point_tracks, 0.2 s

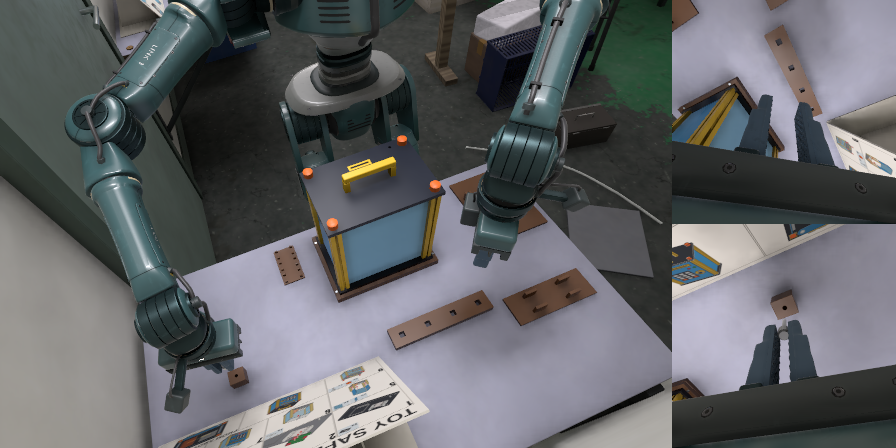R -192 238 675, 11 57 81, -97 23 -4, 10. L 227 42 613, 10 57 81, -32 79 -52, 24. Base. Camera 768, -10 -58 -81
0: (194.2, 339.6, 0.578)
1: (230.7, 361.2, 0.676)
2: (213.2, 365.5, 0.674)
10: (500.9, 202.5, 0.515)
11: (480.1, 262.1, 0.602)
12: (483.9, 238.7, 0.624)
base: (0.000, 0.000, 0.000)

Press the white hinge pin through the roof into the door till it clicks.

0: (177.8, 324.4, 0.531)
1: (216.8, 350.1, 0.629)
2: (204.4, 353.2, 0.629)
10: (500.9, 202.3, 0.515)
11: (480.2, 262.0, 0.602)
12: (483.9, 238.6, 0.624)
